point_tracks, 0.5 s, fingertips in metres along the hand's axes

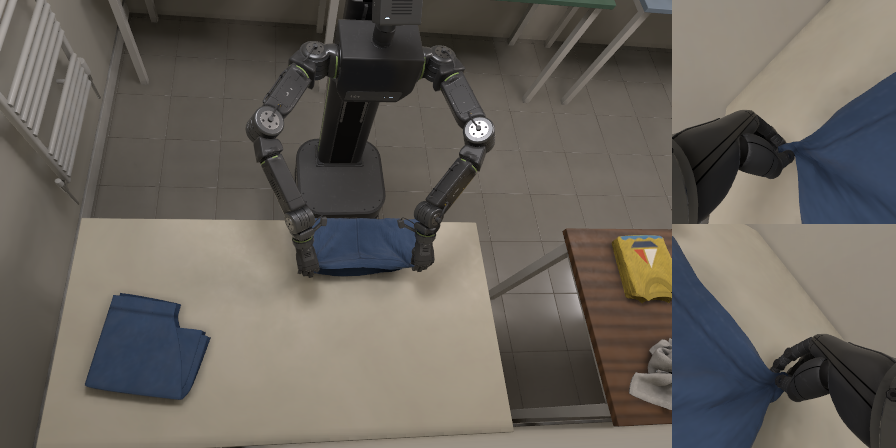R -83 139 1452, -12 40 91, 33 88 -34, 0, tips 13 42 101, 25 46 105, 3 48 105, -11 42 102, -24 43 92. L 256 131 1501, -12 40 91, -8 -92 39, 0, tips 16 -41 101, 14 -53 106, 4 -42 103, -10 -42 102, -23 -44 92. Base. Camera 1445, 12 -40 -91
0: (311.9, 253.8, 1.343)
1: (308.1, 263.6, 1.456)
2: (310.1, 269.3, 1.449)
3 thumb: (0.013, 0.042, 0.101)
4 index: (0.025, 0.046, 0.105)
5 middle: (0.003, 0.048, 0.105)
6 ring: (-0.011, 0.042, 0.102)
7 little: (-0.024, 0.043, 0.092)
10: (423.2, 250.1, 1.392)
11: (412.0, 259.8, 1.505)
12: (412.9, 265.6, 1.497)
13 thumb: (0.016, -0.041, 0.101)
14 index: (0.014, -0.053, 0.106)
15 middle: (0.004, -0.042, 0.103)
16 ring: (-0.010, -0.042, 0.102)
17 little: (-0.023, -0.044, 0.092)
base: (0.000, 0.000, 0.000)

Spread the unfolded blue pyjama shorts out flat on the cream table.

0: (311.5, 254.4, 1.342)
1: (307.7, 264.3, 1.455)
2: (309.6, 270.0, 1.448)
3 thumb: (0.017, 0.063, 0.087)
4 index: (0.016, 0.031, 0.098)
5 middle: (0.004, 0.039, 0.101)
6 ring: (-0.011, 0.041, 0.102)
7 little: (-0.023, 0.043, 0.092)
10: (423.1, 250.6, 1.391)
11: (411.9, 260.4, 1.504)
12: (412.8, 266.2, 1.496)
13 thumb: (0.017, -0.062, 0.089)
14 index: (0.017, -0.031, 0.097)
15 middle: (0.004, -0.037, 0.101)
16 ring: (-0.010, -0.043, 0.102)
17 little: (-0.023, -0.045, 0.092)
